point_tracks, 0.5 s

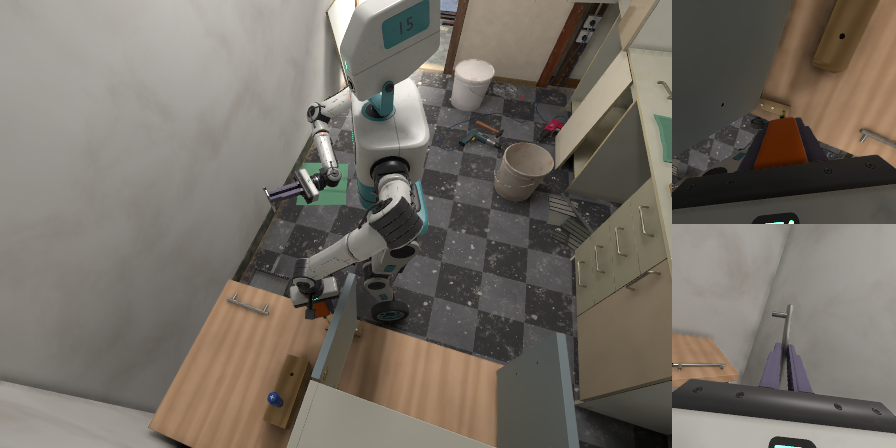R -236 -99 1274, -87 33 -38, -46 -81 36, 11. L -38 272 1083, 15 57 81, -97 24 2, 42. Base. Camera 1187, -6 -56 -83
0: (300.1, 186.6, 1.319)
1: (272.1, 199.4, 1.268)
2: (268.8, 192.8, 1.279)
10: (315.2, 294.6, 0.987)
11: (313.2, 312.6, 1.084)
12: (332.5, 307.9, 1.083)
base: (0.000, 0.000, 0.000)

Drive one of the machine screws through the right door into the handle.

0: (300.1, 186.4, 1.319)
1: (271.6, 198.0, 1.270)
2: (269.4, 193.7, 1.277)
10: (313.7, 289.9, 0.962)
11: (313.3, 308.4, 1.059)
12: (329.9, 304.4, 1.058)
